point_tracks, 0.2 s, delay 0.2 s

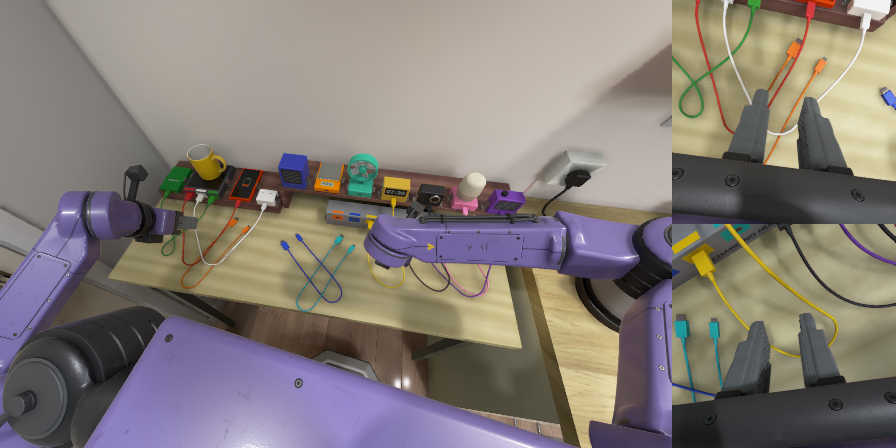R 134 67 629, 20 19 96, 88 39 -26, 28. L -362 -5 608, 9 3 100, 99 14 -9, 28. Base. Head 16 57. Camera 680, 0 -54 -84
0: (389.6, 244.7, 0.514)
1: (380.0, 246.1, 0.636)
2: (398.2, 254.2, 0.623)
10: (141.6, 218.1, 0.488)
11: (193.3, 222.1, 0.605)
12: (174.5, 219.4, 0.610)
base: (0.000, 0.000, 0.000)
head: (0.279, 0.999)

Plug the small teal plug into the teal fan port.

0: (335.1, 253.3, 0.562)
1: (344.0, 240.5, 0.680)
2: (359.6, 249.2, 0.666)
10: (103.1, 217.5, 0.453)
11: (164.9, 226.8, 0.570)
12: (145.2, 223.8, 0.574)
